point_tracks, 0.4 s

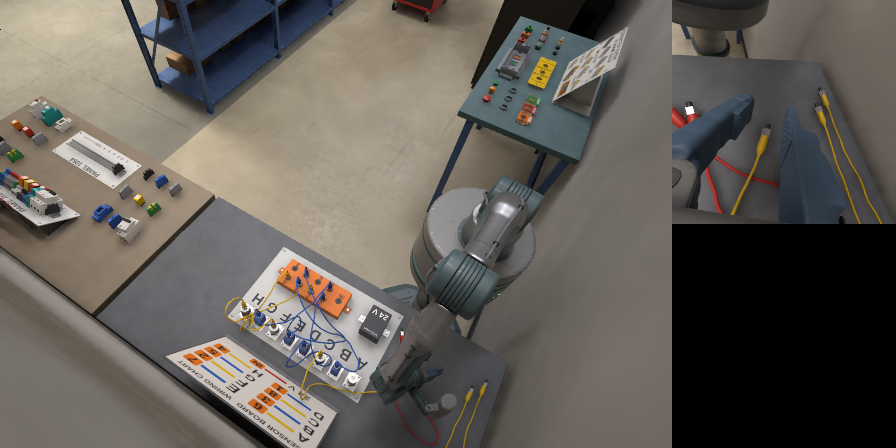R 300 433 1139, 68 13 72, 48 66 -57, 38. Base. Camera 1254, 5 -55 -84
0: (414.5, 374.6, 1.052)
1: (429.7, 359.9, 1.155)
2: (442.0, 377.0, 1.122)
base: (0.000, 0.000, 0.000)

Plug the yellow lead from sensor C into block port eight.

0: (408.2, 378.0, 1.054)
1: (426.3, 361.4, 1.153)
2: (438.1, 379.0, 1.120)
